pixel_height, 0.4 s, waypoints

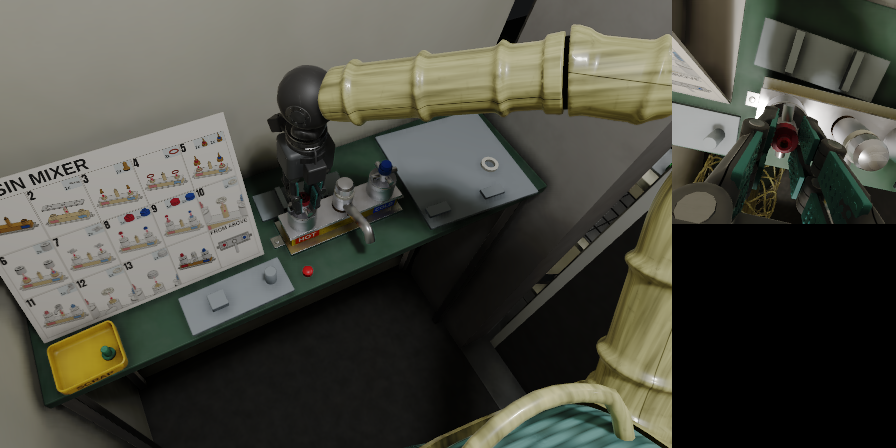R 0 702 511, 0 100 0, 91 0 42, 22. Base. Camera 832, 7 84 54, 100 -8 0

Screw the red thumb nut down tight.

R302194130500571500490 B500500500
